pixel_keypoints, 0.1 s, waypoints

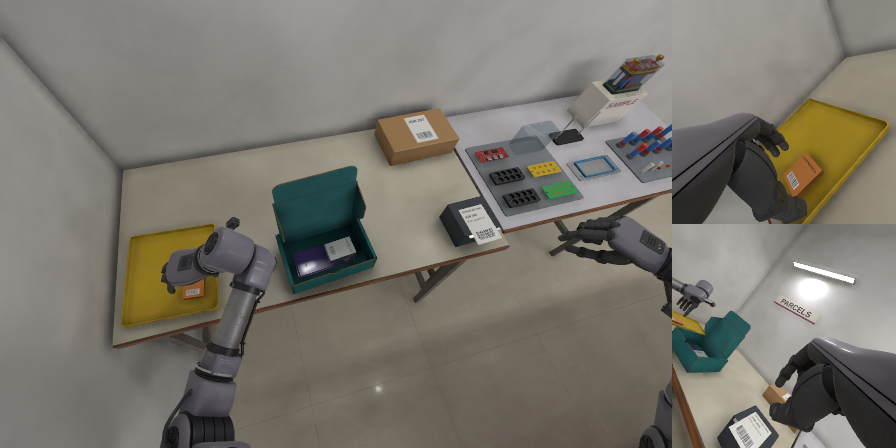R 494 38 649, -50 1 86, -56 -77 -32, 10, tips 15 29 125, 22 64 126, 5 44 74, -11 40 66, -27 38 59. L -333 116 737, -14 46 88, 99 9 12, 65, tips 15 -6 124, 24 -86 125, 5 -87 125, -14 -87 121, -36 -87 109. Base. Camera 1634, 5 -48 -88

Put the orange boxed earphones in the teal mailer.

R809529501733535502728517499t501500500i500501500m500500500r500500500l500500500 L327539509368566508328573507t500500500i500500500m500501500r500500500l500500500 B500500500
